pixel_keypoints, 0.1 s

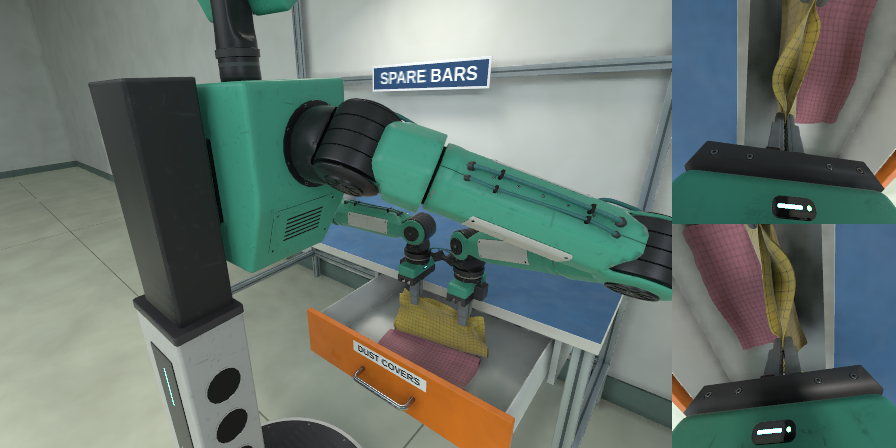R 319 238 915, 5 93 36, 70 -29 66, 4. L 220 206 1009, 5 93 36, -69 29 -66, 3. Base. Camera 1332, -5 -93 -36

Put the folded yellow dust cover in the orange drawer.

R627586499621653496626645502 L578560498575620500578617495 B500500500
